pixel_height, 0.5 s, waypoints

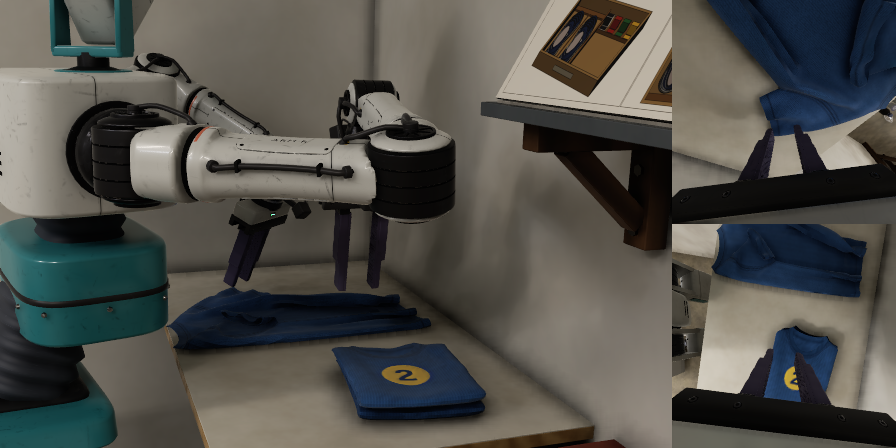R 35 331 1153, -5 99 16, 95 0 30, 38. L -184 444 1555, -34 93 17, -47 -1 -88, 36. Base. Camera 489, 0 21 98, 100 -2 0

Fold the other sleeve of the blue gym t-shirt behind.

L237288018501501499500 B500500500
